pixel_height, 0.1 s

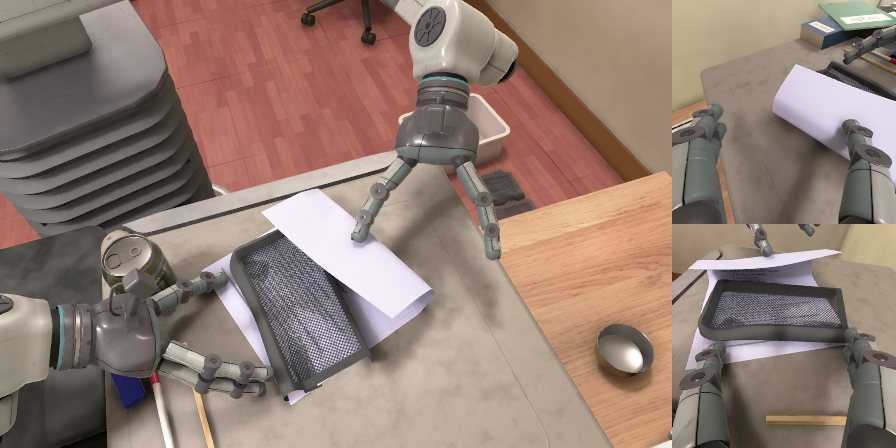R -147 520 266, 79 53 31, 43 -12 -90, 126, tips 0 -75 145, 12 74 147, -12 74 146. L 69 479 348, -17 53 -83, -96 9 26, 126, tips 0 75 145, 12 -74 147, -12 -74 147. Camera 571, -5 79 61, 100 7 0

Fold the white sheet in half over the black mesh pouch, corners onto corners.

R237327046502494499500t500500500i500501500m500500501 L424237092t500501500m500501501
